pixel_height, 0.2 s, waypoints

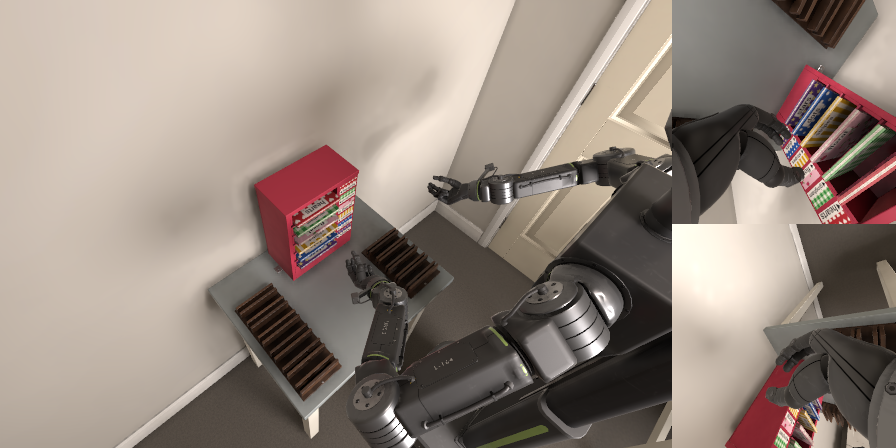R 344 844 813, -91 -14 38, -10 99 11, 29, tips 13 18 105, 20 61 106, 5 60 105, -8 33 55, -18 32 50. L 77 857 531, -36 -14 92, 10 -99 -11, 39, tips 13 -13 105, 20 -65 106, 5 -65 105, -8 -34 55, -18 -32 50. Base. Camera 1076, 3 80 60, 100 -4 0

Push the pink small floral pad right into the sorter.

done
